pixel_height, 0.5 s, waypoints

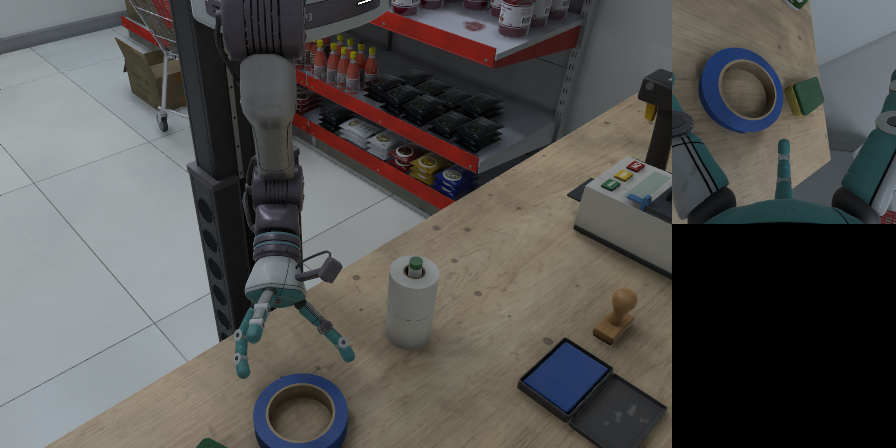R -71 550 446, 2 49 -87, -93 -32 -20, 119, tips 0 -94 106, 81 47 107, -43 25 123. Camera 627, 0 61 79, 100 0 0

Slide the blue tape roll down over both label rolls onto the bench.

R275365073500500500500t500500500i500500500m500500500
